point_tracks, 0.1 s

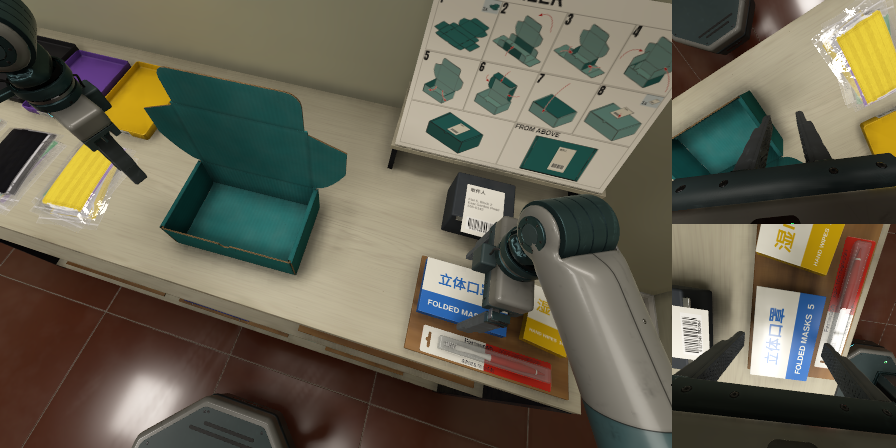R 244 120 570, 0 44 90, -29 86 -42, 124. L -379 -101 577, -1 44 90, -79 -56 27, 39. Base. Camera 629, 0 -44 -90
0: (501.2, 268.7, 0.462)
1: (473.9, 253.2, 0.601)
2: (464.6, 328.9, 0.540)
10: (81.1, 119.7, 0.470)
11: (118.4, 159.8, 0.585)
12: (137.9, 176.2, 0.570)
base: (0.000, 0.000, 0.000)

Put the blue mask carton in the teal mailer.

0: (495.0, 274.0, 0.480)
1: (469.9, 257.7, 0.618)
2: (460.4, 331.6, 0.558)
